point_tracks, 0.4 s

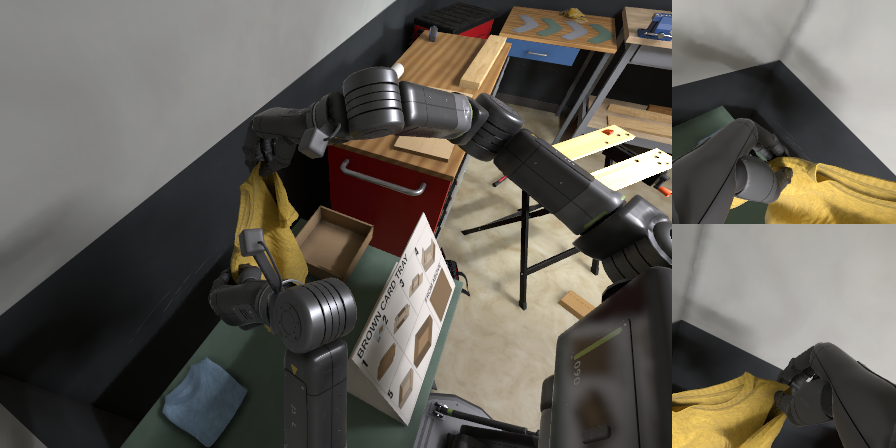R -121 -90 531, -40 57 72, -80 -60 4, 0, tips 16 45 122, 22 58 125, 4 54 123, -13 53 122, -27 55 110. L -157 75 531, -19 -33 93, 87 -49 0, 0, tips 15 -46 121, 20 -59 125, 4 -57 124, -12 -54 122, -27 -56 109. Base. Camera 1689, -2 -65 -76
0: (282.0, 109.0, 0.446)
1: (266.5, 172.5, 0.531)
2: (256.9, 165.4, 0.532)
3: (0.016, 0.045, 0.122)
4: (0.022, 0.058, 0.125)
5: (0.004, 0.054, 0.123)
6: (-0.013, 0.053, 0.122)
7: (-0.027, 0.055, 0.110)
10: (232.3, 310.4, 0.420)
11: (245.5, 265.4, 0.531)
12: (235.0, 271.3, 0.531)
13: (0.015, -0.046, 0.121)
14: (0.020, -0.059, 0.125)
15: (0.004, -0.057, 0.124)
16: (-0.012, -0.054, 0.122)
17: (-0.027, -0.056, 0.109)
base: (0.000, 0.000, 0.000)

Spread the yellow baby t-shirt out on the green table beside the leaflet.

0: (286.5, 113.3, 0.464)
1: (269.9, 176.1, 0.546)
2: (260.6, 169.2, 0.547)
3: (0.019, 0.065, 0.113)
4: (0.020, 0.043, 0.119)
5: (0.004, 0.051, 0.122)
7: (-0.027, 0.055, 0.109)
10: (210.3, 305.8, 0.409)
11: (237.8, 265.7, 0.524)
12: (227.6, 271.9, 0.525)
13: (0.018, -0.064, 0.112)
14: (0.020, -0.044, 0.119)
15: (0.004, -0.053, 0.122)
